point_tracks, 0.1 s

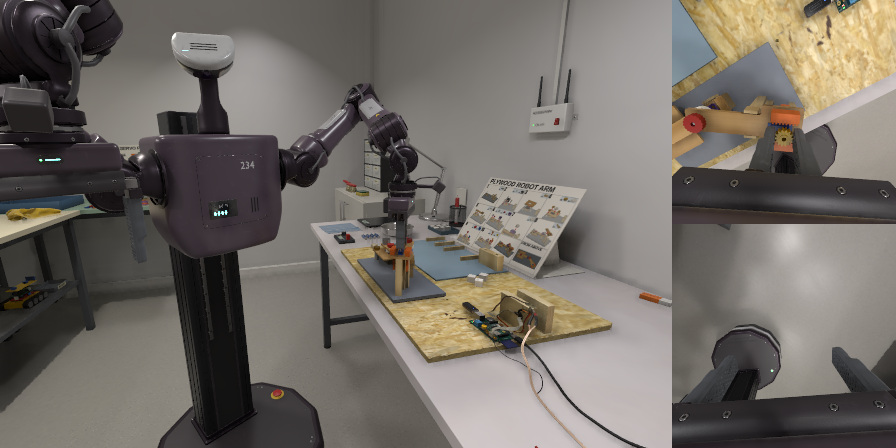R -272 42 339, 3 97 23, -73 18 -65, 110. L 168 47 843, 2 97 23, -37 22 -90, 20. Base. Camera 410, -3 -97 -23
0: (44.7, 144.0, 0.311)
1: (142.2, 249.0, 0.382)
2: (-18.9, 282.1, 0.297)
10: (401.4, 194.9, 0.815)
11: (398.8, 243.5, 0.825)
12: (401.8, 239.2, 0.861)
base: (0.000, 0.000, 0.000)

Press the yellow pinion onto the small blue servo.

0: (44.3, 144.1, 0.311)
1: (142.0, 249.2, 0.382)
2: (-19.2, 282.3, 0.296)
10: (401.3, 195.9, 0.816)
11: (399.6, 243.3, 0.834)
12: (401.0, 241.2, 0.852)
